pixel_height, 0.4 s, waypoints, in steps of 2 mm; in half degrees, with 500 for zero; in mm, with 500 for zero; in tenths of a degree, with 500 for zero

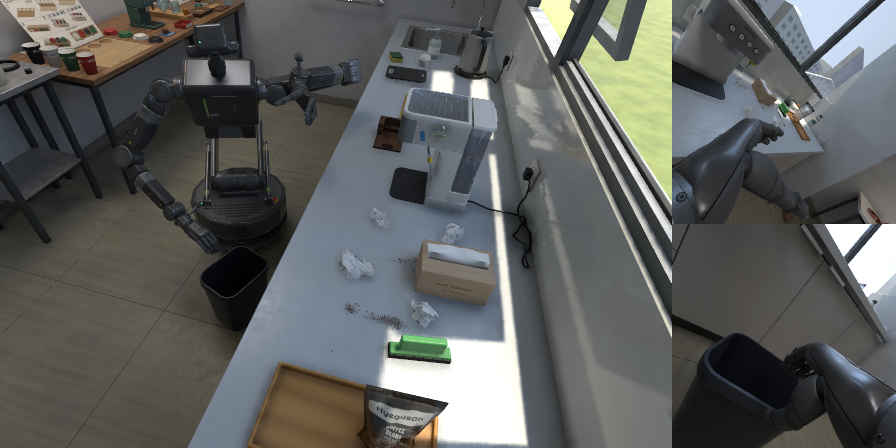R -456 1215 1106, 39 88 -26, 73 -47 -50, 62, tips 15 8 125, 21 86 126, 4 85 125, -12 85 122, -27 86 109. L -104 570 1146, -49 9 -87, -87 -6 48, 96, tips 15 12 123, 21 -106 124, 4 -106 125, -13 -107 122, -28 -104 102. Base. Camera 1583, 5 68 73, 100 -7 0

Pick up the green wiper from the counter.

R216259146500501500488t500506500i500492500m500492500r500492500l499493500 L291109507500500500500 B500500500
